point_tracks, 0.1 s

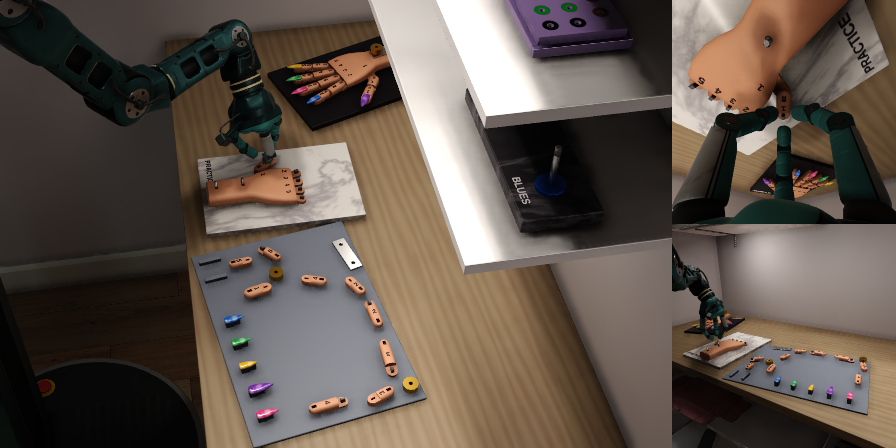R -141 -140 1985, 9 61 79, -43 -69 58, 20, tips 0 -17 153, 17 10 152, -16 9 152. Base. Camera 1389, 0 -70 -72
0: (252.7, 107.2, 1.890)
1: (266.2, 157.2, 1.973)
2: (258.2, 143.8, 1.996)
3: (0.000, -0.017, 0.153)
4: (0.017, 0.010, 0.152)
5: (-0.016, 0.009, 0.152)
base: (0.000, 0.000, 0.000)

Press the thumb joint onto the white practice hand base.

0: (253.6, 107.8, 1.891)
1: (263.2, 158.7, 1.972)
2: (257.2, 148.6, 1.991)
3: (0.000, -0.011, 0.153)
4: (0.014, 0.008, 0.152)
5: (-0.013, 0.008, 0.152)
